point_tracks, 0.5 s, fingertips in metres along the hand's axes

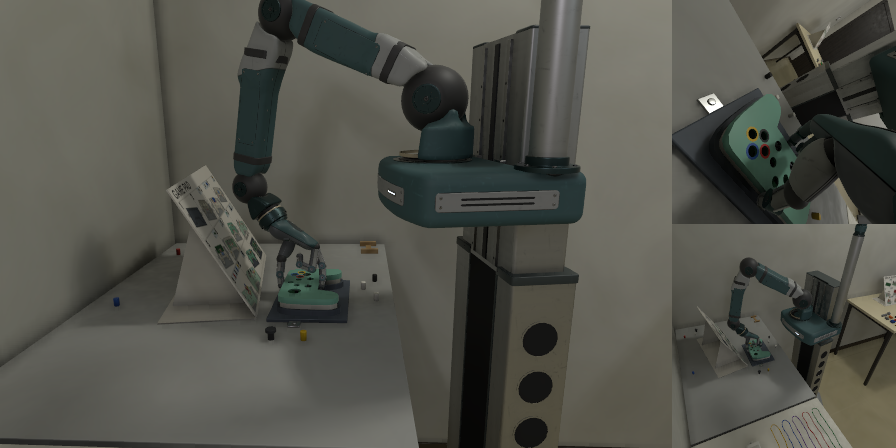R -75 126 1023, -1 100 -8, 100 0 -5, 48, tips 14 5 124, 14 90 125, 6 45 63. Base. Camera 1178, -1 -97 -23
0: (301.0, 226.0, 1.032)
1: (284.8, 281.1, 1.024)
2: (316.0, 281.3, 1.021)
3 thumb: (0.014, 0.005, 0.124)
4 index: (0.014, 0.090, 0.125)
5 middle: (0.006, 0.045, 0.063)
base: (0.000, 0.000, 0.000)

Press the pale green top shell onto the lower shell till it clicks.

0: (300.8, 232.8, 1.034)
1: (288.2, 287.8, 1.026)
2: (312.2, 288.0, 1.024)
3 thumb: (0.018, 0.048, 0.116)
4 index: (0.019, 0.048, 0.117)
5 middle: (0.006, 0.045, 0.062)
